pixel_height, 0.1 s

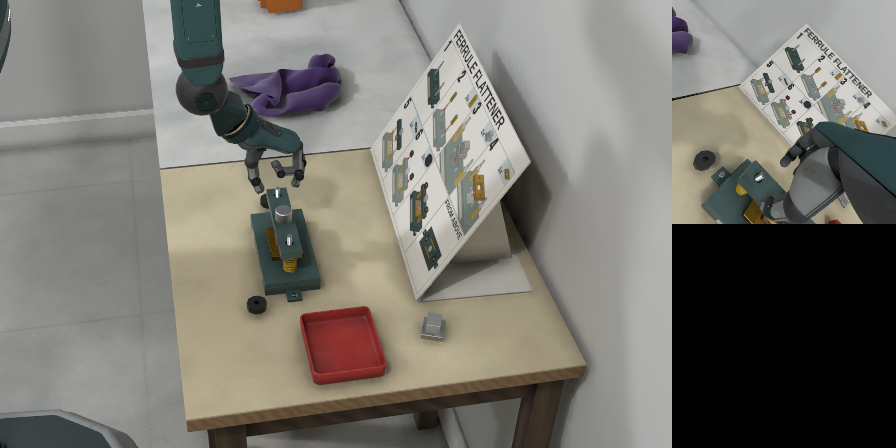R -78 1010 1328, 0 100 0, 96 0 28, 28, tips 15 17 124, 15 77 125, 6 44 74. Base. Camera 1129, 1 64 77, 100 -2 0

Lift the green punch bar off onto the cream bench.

R281197117500509500501t500500500i500500500m499500499
